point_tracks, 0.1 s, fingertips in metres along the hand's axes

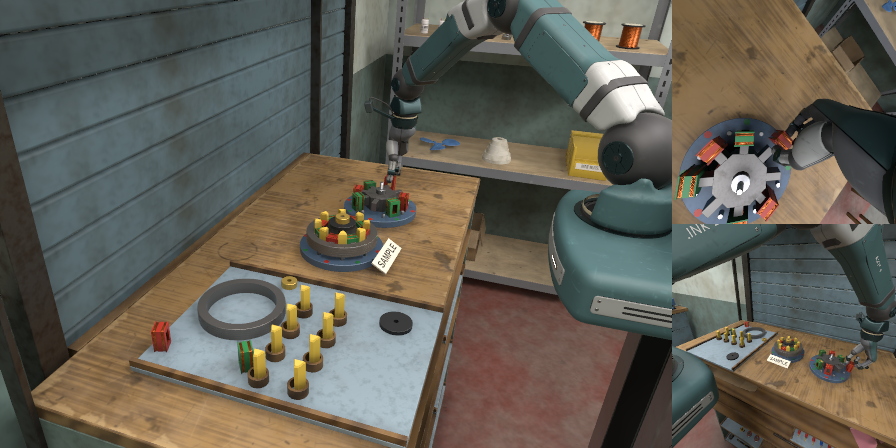R 137 -112 1339, -17 98 -13, 15 15 98, 0, tips 17 42 121, 17 71 108, 6 44 74. Base. Camera 571, 3 -89 -46
0: (396.8, 132.6, 1.355)
1: (389.3, 177.4, 1.329)
2: (389.7, 179.3, 1.349)
3 thumb: (0.017, 0.042, 0.121)
4 index: (0.017, 0.071, 0.108)
5 middle: (0.006, 0.044, 0.074)
base: (0.000, 0.000, 0.000)

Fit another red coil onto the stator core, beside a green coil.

0: (395.7, 132.0, 1.354)
1: (388.7, 177.0, 1.329)
2: (389.0, 178.9, 1.348)
3 thumb: (0.018, 0.046, 0.119)
4 index: (0.017, 0.069, 0.107)
5 middle: (0.006, 0.043, 0.075)
